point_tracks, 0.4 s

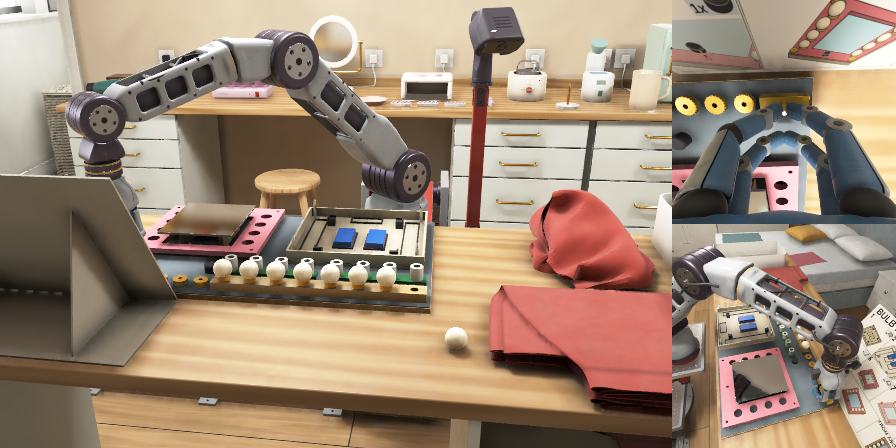R -386 59 1133, 2 93 37, -99 -5 16, 0, tips 18 -7 146, 18 9 146, -18 5 145, -18 -6 145. Base. Camera 1314, -2 -93 -37
0: (106.3, 192.2, 1.089)
1: (121.5, 256.9, 1.132)
2: (110.9, 256.3, 1.135)
3: (0.018, -0.007, 0.146)
4: (0.018, 0.009, 0.146)
5: (-0.018, 0.005, 0.145)
6: (-0.018, -0.006, 0.145)
base: (0.000, 0.000, 0.000)

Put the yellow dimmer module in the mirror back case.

0: (125.0, 172.6, 1.092)
1: (139.7, 237.6, 1.136)
2: (129.2, 237.0, 1.139)
3: (0.018, 0.006, 0.140)
4: (0.018, -0.010, 0.137)
5: (-0.018, -0.011, 0.137)
6: (-0.018, 0.011, 0.137)
